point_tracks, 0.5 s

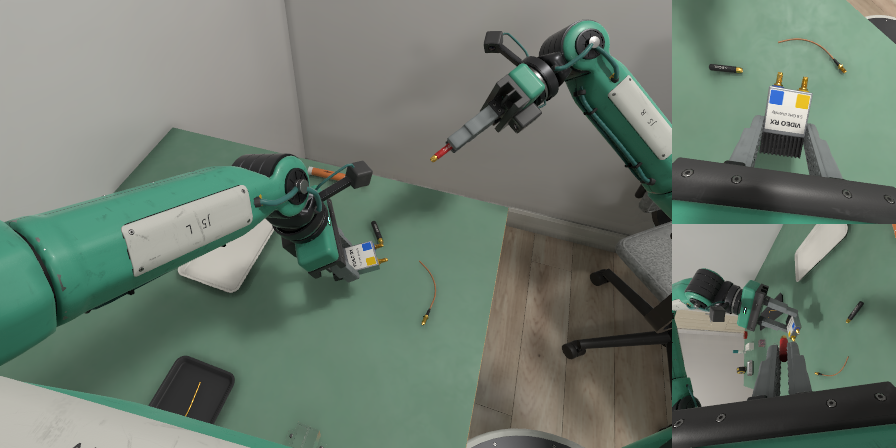R 177 -122 632, -79 61 5, 13 8 99, 9. L 16 53 644, 44 46 77, 18 79 -58, 43. Camera 1392, -4 -61 -79
0: (522.1, 89.0, 0.627)
1: (457.3, 137.4, 0.618)
2: (454.4, 142.8, 0.647)
10: (306.1, 221.1, 0.552)
11: (349.9, 276.7, 0.626)
12: (341.6, 241.2, 0.662)

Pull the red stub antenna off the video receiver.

0: (500.0, 94.9, 0.631)
1: (434.4, 141.7, 0.624)
2: (433.4, 146.3, 0.644)
10: (302.6, 257.4, 0.586)
11: (328.8, 314.1, 0.659)
12: (330.5, 283.6, 0.692)
